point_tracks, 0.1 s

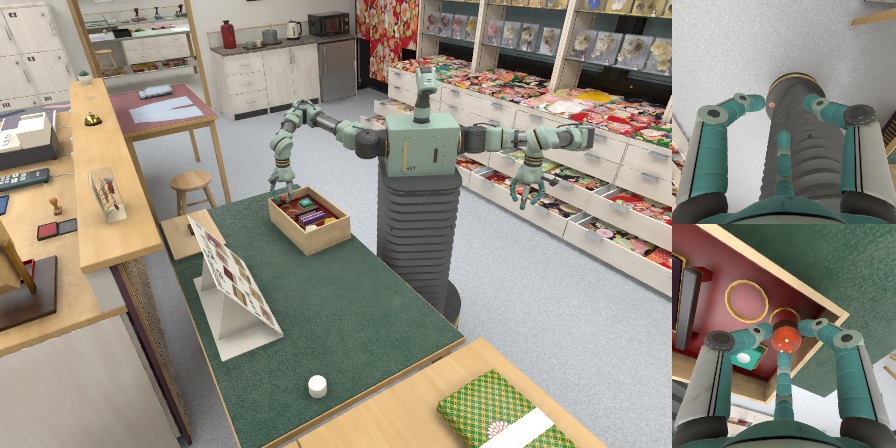R -217 -112 1760, 0 86 52, -55 -43 71, 33, tips 0 -23 147, 24 13 147, -20 11 147. L 679 -81 1486, 5 84 54, -46 50 -73, 50, tips 0 33 146, 28 -17 147, -29 -16 146. Base. Camera 972, -4 -84 -55
0: (282.4, 170.9, 1.698)
1: (287.2, 199.1, 1.741)
2: (281.4, 194.4, 1.779)
3: (0.000, -0.023, 0.147)
4: (0.024, 0.013, 0.147)
5: (-0.020, 0.011, 0.147)
10: (529.8, 170.6, 1.421)
11: (521.6, 205.3, 1.461)
12: (524.1, 196.3, 1.512)
13: (0.000, 0.033, 0.146)
14: (0.028, -0.017, 0.147)
15: (-0.029, -0.016, 0.146)
base: (0.000, 0.000, 0.000)

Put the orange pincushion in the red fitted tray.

0: (283.0, 176.1, 1.712)
1: (286.9, 203.4, 1.760)
2: (282.8, 199.9, 1.787)
3: (0.000, -0.019, 0.145)
4: (0.017, 0.010, 0.145)
5: (-0.012, 0.007, 0.144)
10: (529.7, 170.5, 1.421)
11: (521.6, 205.2, 1.461)
12: (524.0, 196.2, 1.512)
13: (0.000, 0.034, 0.146)
15: (-0.029, -0.017, 0.147)
